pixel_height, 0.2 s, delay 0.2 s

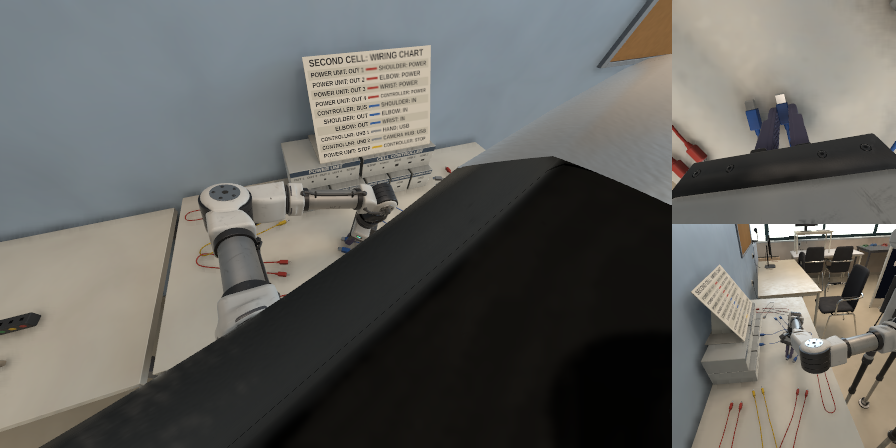R 46 619 435, -33 94 9, 27 0 96, 14. Base. Head -37 51. Camera 634, 0 78 63, 100 0 0

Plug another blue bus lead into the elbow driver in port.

R349235031500505500486 B500500500
